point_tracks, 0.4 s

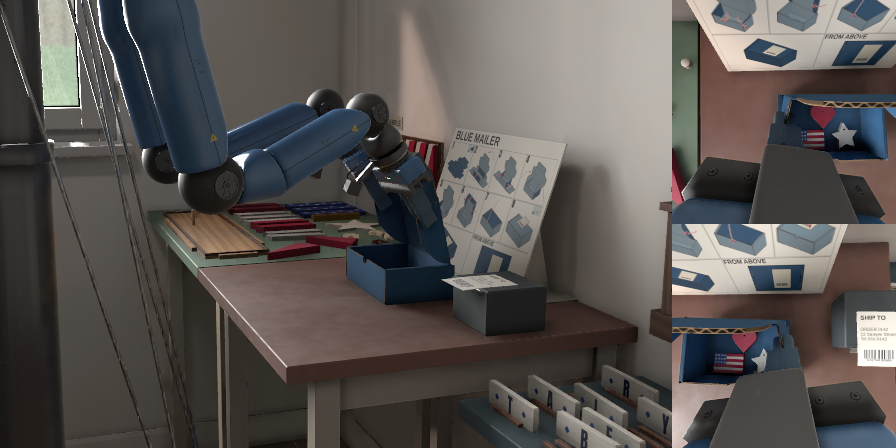R 162 -11 1588, 49 79 38, 49 11 -86, 2. L 96 -45 1782, 52 81 26, 14 22 -97, 2. Base. Camera 427, 0 -98 -18
0: (394.1, 162.8, 1.543)
1: (421.5, 216.4, 1.598)
2: (428.6, 217.7, 1.579)
10: (351.6, 151.1, 1.751)
11: (383.4, 201.8, 1.771)
12: (381.3, 199.6, 1.792)
base: (0.000, 0.000, 0.000)

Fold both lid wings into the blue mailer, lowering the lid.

0: (380.1, 169.6, 1.556)
1: (416.6, 219.1, 1.603)
2: (420.6, 221.1, 1.585)
10: (345.2, 159.3, 1.731)
11: (381.9, 205.4, 1.764)
12: (377.8, 204.0, 1.782)
